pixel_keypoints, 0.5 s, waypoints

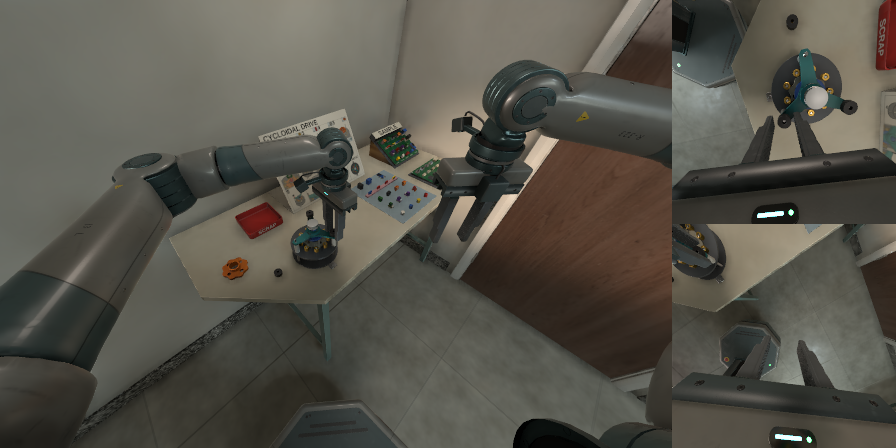R 236 22 468, 0 71 70, 100 -5 5, 50. L -6 22 663, 0 71 70, -62 -55 55, 37. Base. Camera 1352, 0 -71 -70

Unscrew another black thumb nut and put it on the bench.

R636443500 L497461499493508481501511518 B500500500
